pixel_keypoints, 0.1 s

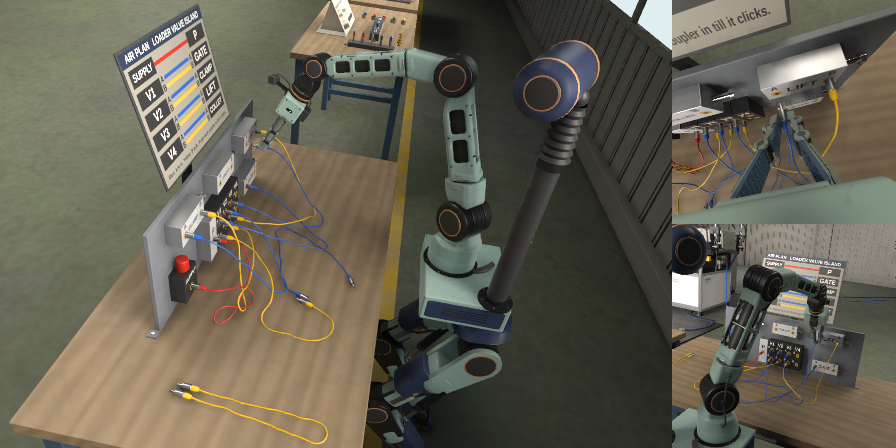R -203 -236 1487, -57 61 55, 16 -58 80, 12. Base. Camera 955, 11 -80 -59

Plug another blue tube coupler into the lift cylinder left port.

R449332500427379504429374497 B500500500
